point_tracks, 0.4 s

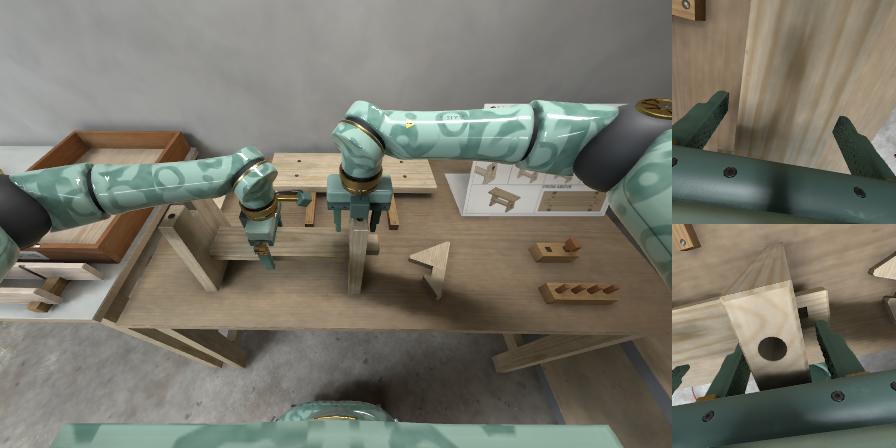R 41 2 515, 1 61 79, 100 1 -2, 61. L -145 45 578, 0 61 79, -1 79 -61, 105. Base. Head 0 52. Camera 1328, 0 -61 -79
0: (358.7, 181.5, 0.420)
1: (335.3, 223.9, 0.516)
2: (374.0, 224.3, 0.515)
10: (261.0, 208.4, 0.483)
11: (268.3, 266.0, 0.540)
12: (277.1, 221.2, 0.616)
base: (0.000, 0.000, 0.000)
head: (0.002, 0.908)

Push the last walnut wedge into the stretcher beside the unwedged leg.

0: (359.9, 174.7, 0.409)
1: (335.4, 219.3, 0.504)
2: (375.1, 219.8, 0.504)
10: (258.5, 202.7, 0.469)
11: (266.3, 262.5, 0.526)
12: (275.5, 217.2, 0.602)
